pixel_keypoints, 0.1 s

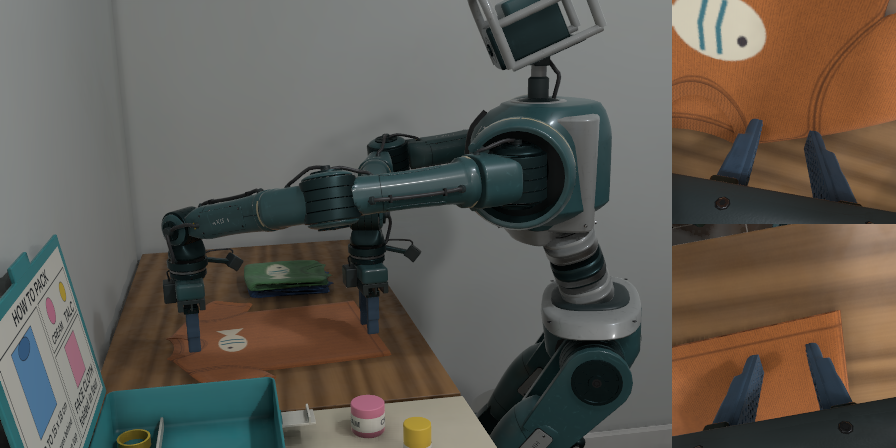R 62 184 1450, 4 97 24, 22 23 -95, 40. L -253 206 1383, 3 97 24, 22 23 -95, 40. Base. Camera 579, -3 -97 -24

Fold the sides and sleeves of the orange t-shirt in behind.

R530558501 L354580501360685501358667501
